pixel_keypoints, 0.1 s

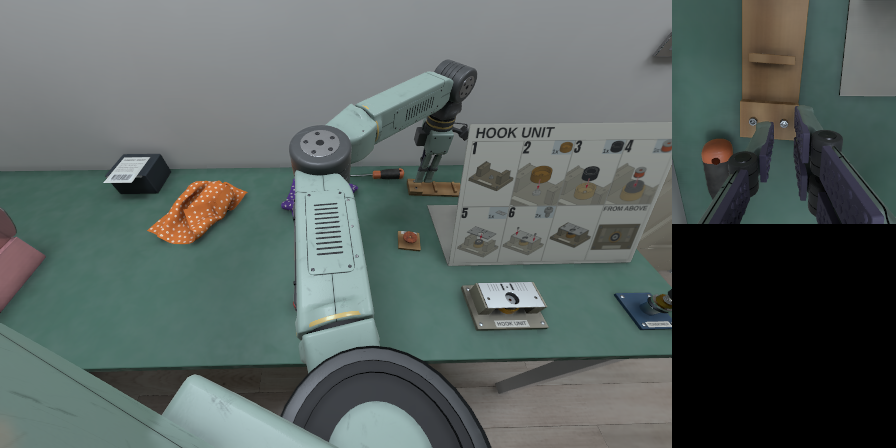R 246 -142 736, 0 64 76, 2 76 -64, 16. Base. Head 22 50. Camera 1324, 0 -64 -77

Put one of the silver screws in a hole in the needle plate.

R596377522 B500500500 E500500
